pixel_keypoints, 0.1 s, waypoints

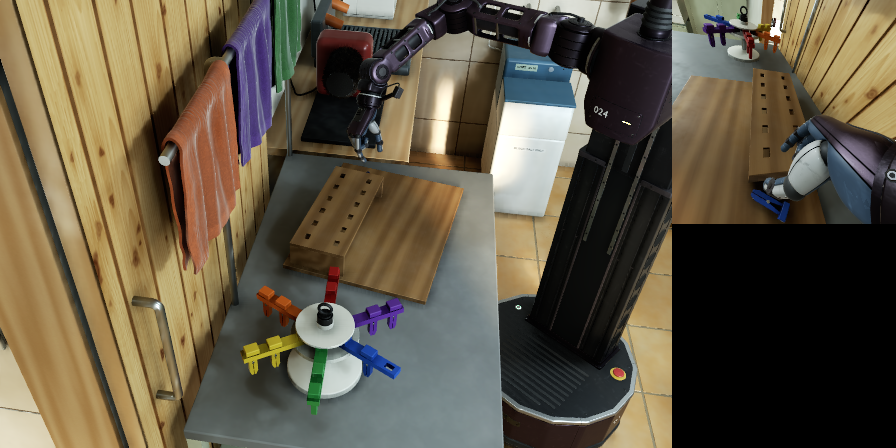R 89 -178 1690, 34 81 47, -77 53 -36, 25, tips 13 13 104, 13 66 106, 5 37 62, -8 34 55, -18 33 50. Base. Camera 1093, 2 -76 -65

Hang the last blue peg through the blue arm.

R511342555536395549520410548t500500500i500500500m500500500r500500499l500500500 B500499500
